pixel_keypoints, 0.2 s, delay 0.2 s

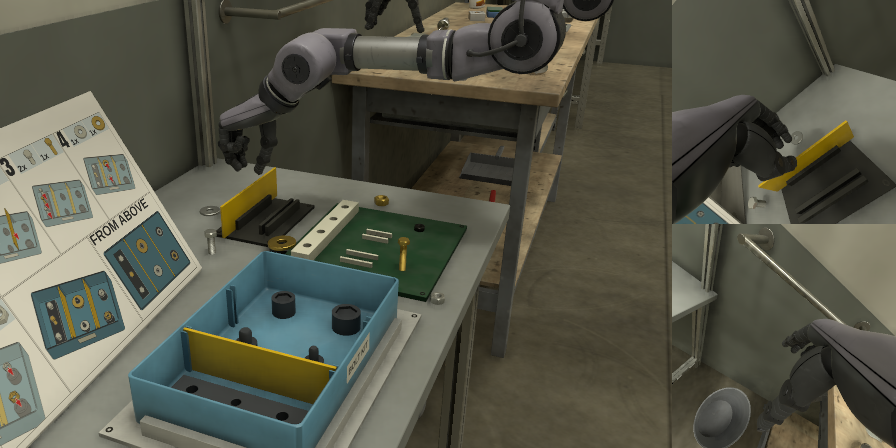R 130 -439 1527, 0 90 44, -92 -17 35, 96, tips 15 -12 123, 26 105 124, 5 106 125, -16 106 122, -40 102 103. L -145 -102 1164, -7 88 47, 88 27 -38, 20, tips 15 -30 124, 22 -64 125, 5 -64 125, -11 -40 66, -27 -38 59. Base. Camera 513, 0 -90 -44

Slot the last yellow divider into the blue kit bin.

R560129500582206500533200500 L415310506423416506405408506t500500500i500500500m500500500r500500500l500500500 B500500500
